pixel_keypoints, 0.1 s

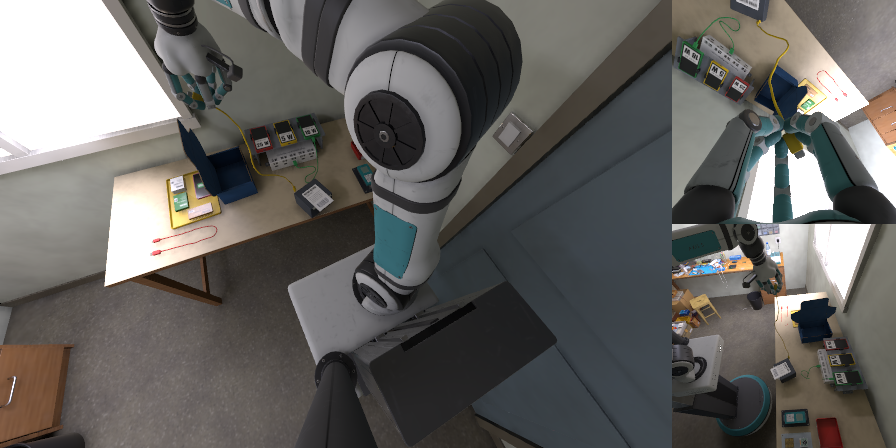R -285 -280 500, -21 29 93, -97 6 -23, 20, tips 0 -13 146, 10 -3 144, 15 15 146, -14 14 146, -11 -3 144. Base. Camera 1692, 0 -46 -89

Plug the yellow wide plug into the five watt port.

R344250533374328521362330527t500502499i497500499m494498498r506498498l502500499 B500500500
